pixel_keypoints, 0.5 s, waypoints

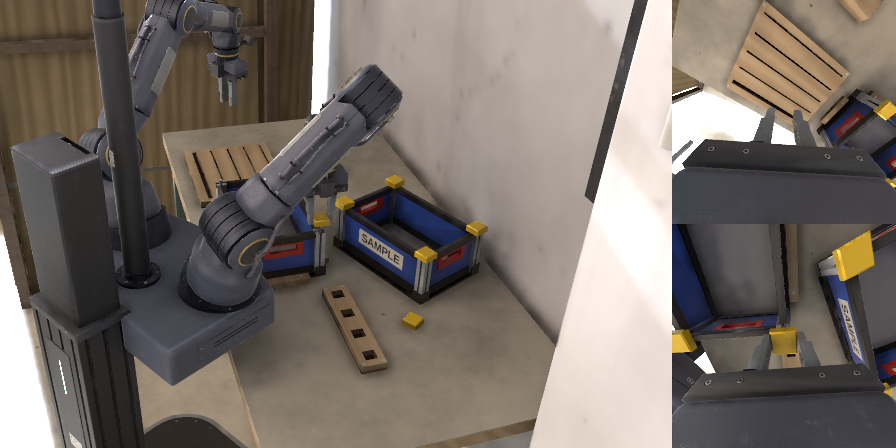R -37 -16 1768, -5 84 54, 95 -13 29, 35. L -293 -340 2092, -4 84 54, 73 40 -55, 26. Base. Camera 1086, 4 -84 -54

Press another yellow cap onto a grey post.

R484425503474495504493491502 L391250500398317500387309500 B500500500
